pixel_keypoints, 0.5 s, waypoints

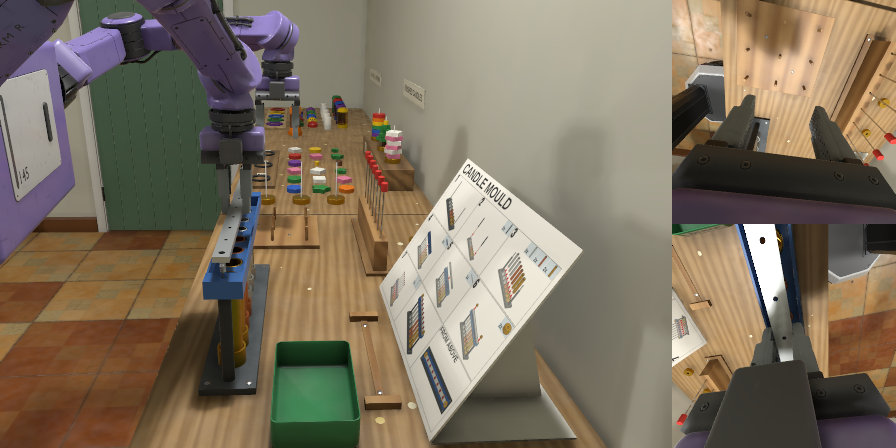R -161 -32 874, -2 94 35, -100 0 -7, 22. L -131 -208 1221, -3 94 35, 100 0 7, 66. Base. Camera 498, 2 -93 -35

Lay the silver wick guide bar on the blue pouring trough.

R398370506410479505391479506 B500500500
